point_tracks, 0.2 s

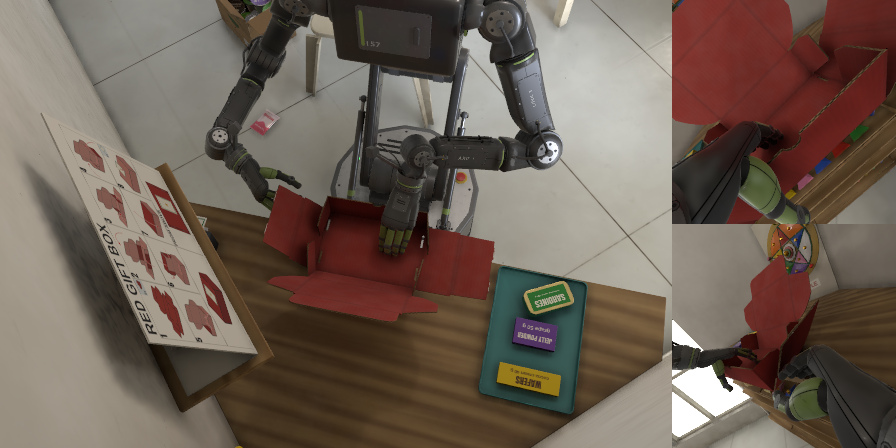R -98 -88 1605, 96 13 24, 0 88 -47, 25, tips 17 41 123, 19 75 128, 4 87 126, -13 95 122, -28 96 107. L 139 11 1586, 8 45 89, 40 -83 38, 96, tips 16 8 123, 21 -106 124, 4 -107 125, -13 -106 122, -28 -103 103. Base. Camera 2315, -9 -40 -91
0: (246.2, 180.2, 1.576)
1: (295.3, 179.4, 1.616)
2: (294.8, 195.1, 1.595)
3: (0.017, 0.041, 0.123)
4: (0.019, 0.075, 0.128)
5: (0.004, 0.087, 0.126)
6: (-0.013, 0.095, 0.122)
7: (-0.028, 0.096, 0.107)
10: (392.5, 204.1, 1.479)
11: (401.4, 207.8, 1.608)
12: (383.6, 247.9, 1.564)
13: (0.016, 0.008, 0.123)
14: (0.021, -0.106, 0.124)
15: (0.004, -0.107, 0.125)
16: (-0.013, -0.106, 0.122)
17: (-0.028, -0.103, 0.103)
base: (0.000, 0.000, 0.000)

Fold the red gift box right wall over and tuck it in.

0: (246.2, 176.9, 1.536)
1: (294.2, 174.1, 1.598)
2: (295.2, 198.2, 1.558)
3: (0.016, 0.012, 0.124)
4: (0.021, 0.085, 0.126)
5: (0.004, 0.088, 0.125)
6: (-0.013, 0.090, 0.122)
7: (-0.028, 0.091, 0.109)
10: (392.5, 207.3, 1.487)
11: (402.1, 208.3, 1.616)
12: (384.5, 249.1, 1.577)
13: (0.015, 0.008, 0.123)
14: (0.022, -0.106, 0.124)
15: (0.004, -0.104, 0.126)
17: (-0.028, -0.105, 0.103)
